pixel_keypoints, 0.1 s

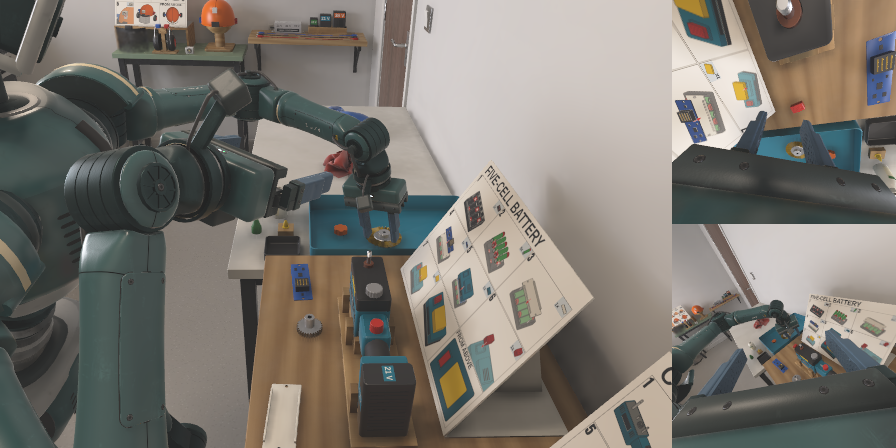R -66 -66 563, 42 -20 88, 87 38 -33, 110. L 89 17 1024, 17 78 60, -89 -15 44, 47. Base. Camera 1511, 4 -86 -51

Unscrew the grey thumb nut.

R367429500 L538439456530510465556531449 B500500500
